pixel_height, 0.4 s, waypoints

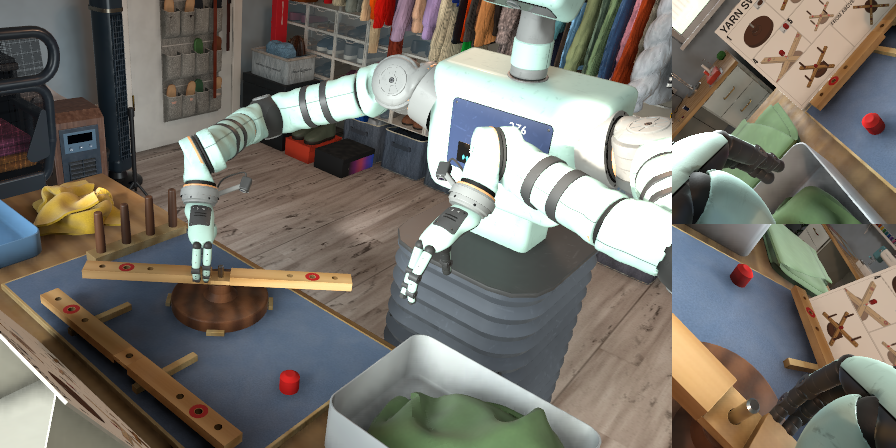R -173 597 926, 0 100 0, 7 0 -100, 28, tips 13 18 105, 18 58 105, 4 58 105. L 177 474 755, 0 100 0, 67 0 74, 81, tips 13 10 103, 18 -89 104, 3 -90 105. Base. Camera 678, 4 46 89, 100 -9 0

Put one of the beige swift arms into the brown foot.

R203269082500500500507t500495500i500505500m500505500 L427280204
